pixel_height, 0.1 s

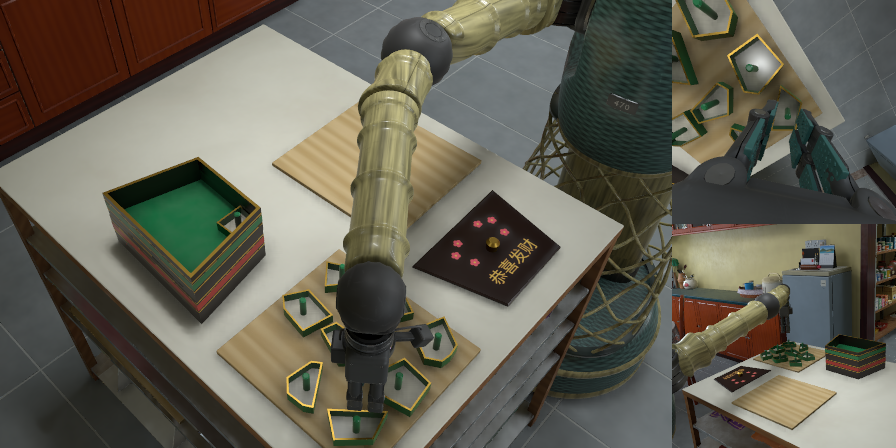R 43 923 510, 1 100 1, -11 1 -99, 28. Base. Camera 1049, 0 74 67, 100 0 0

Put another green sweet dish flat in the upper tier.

R367402096499493500500 B500500500
